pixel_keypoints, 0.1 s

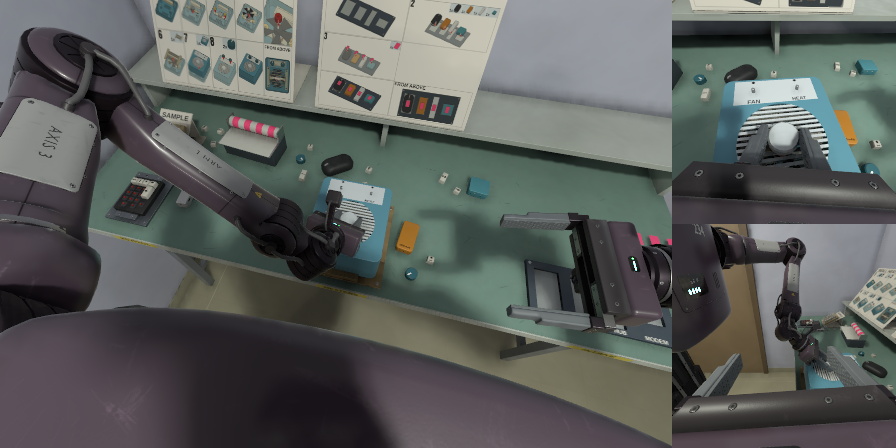R 224 49 365, -96 -6 28, 19 -87 45, 110. L 28 -11 671, 33 -31 89, 91 37 -20, 40. Base. Camera 703, 0 -50 -86

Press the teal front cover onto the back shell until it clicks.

R796571502682633502673489502 L493523519520503519501490516 B500500500
